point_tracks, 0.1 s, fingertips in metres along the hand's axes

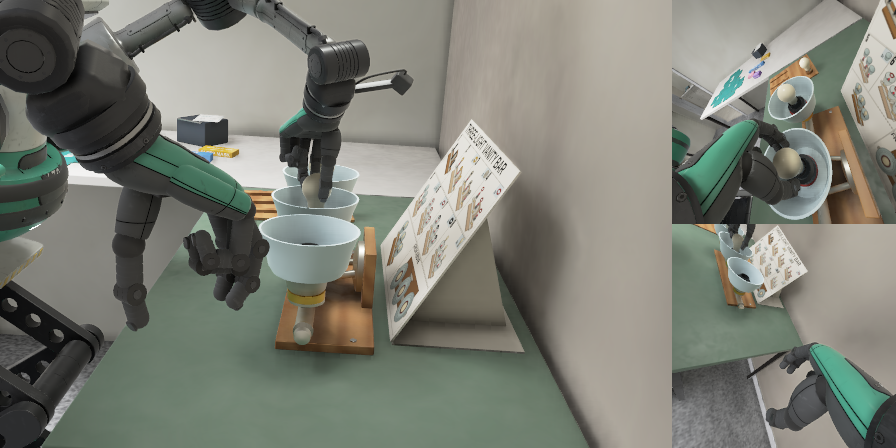R -113 56 548, -5 96 29, 75 -15 64, 62, tips 14 8 124, 23 85 125, 6 85 126, -10 40 66, -22 39 60. L -29 -56 1098, -6 95 30, 33 30 -89, 47, tips 15 -16 124, 23 -78 125, 7 -78 125, -10 -41 66, -21 -39 60. Base. Camera 457, 6 -95 -30
0: (183.7, 139.7, 0.513)
1: (134.2, 310.0, 0.522)
2: (230.4, 286.2, 0.575)
3 thumb: (0.014, 0.008, 0.124)
4 index: (0.023, 0.085, 0.125)
5 middle: (0.006, 0.085, 0.126)
6 ring: (-0.010, 0.040, 0.066)
7 little: (-0.022, 0.039, 0.060)
10: (320.1, 106.0, 1.062)
11: (322.7, 191.6, 1.068)
12: (308.9, 180.2, 1.128)
13 thumb: (0.015, -0.016, 0.124)
14 index: (0.023, -0.078, 0.125)
15 middle: (0.007, -0.078, 0.125)
16 ring: (-0.010, -0.041, 0.066)
17 little: (-0.021, -0.039, 0.060)
base: (0.000, 0.000, 0.000)

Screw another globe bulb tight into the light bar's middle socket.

0: (182.5, 138.8, 0.513)
1: (133.0, 309.1, 0.522)
2: (229.6, 285.3, 0.575)
3 thumb: (0.015, 0.008, 0.124)
6 ring: (-0.010, 0.041, 0.065)
7 little: (-0.021, 0.039, 0.060)
10: (319.7, 106.5, 1.063)
11: (322.2, 192.1, 1.069)
12: (308.1, 180.4, 1.129)
13 thumb: (0.015, -0.015, 0.124)
16 ring: (-0.010, -0.041, 0.065)
